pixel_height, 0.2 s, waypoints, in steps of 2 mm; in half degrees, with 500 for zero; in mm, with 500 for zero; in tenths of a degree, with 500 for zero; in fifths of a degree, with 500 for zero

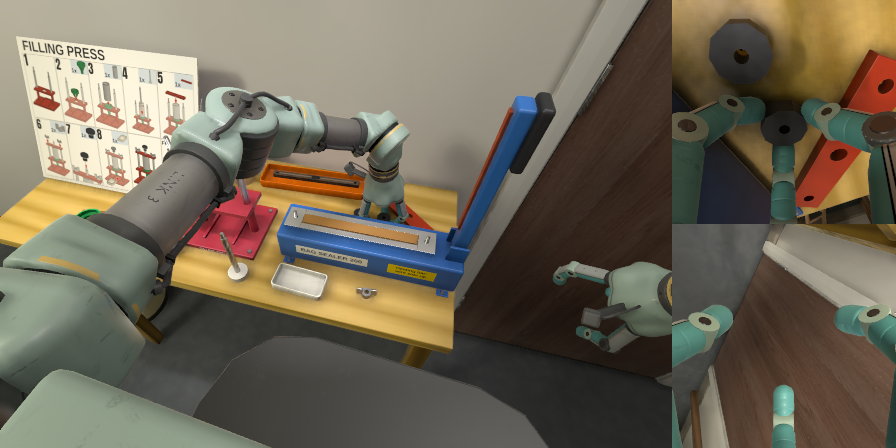R 403 489 245, -1 91 42, 25 -41 88, 80, tips 0 -48 147, 42 24 147, -42 24 147. L 113 596 514, 12 99 5, 14 -6 99, 30, tips 0 23 147, 21 -12 147, -20 -12 147. Base. Head 17 50. Camera 1476, 0 77 64, 100 0 0

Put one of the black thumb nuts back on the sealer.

R586300494500500500501t500500500i500500500m500500500 L383214445500500500486t500497499i495503498m502502500 B500500500 E499500
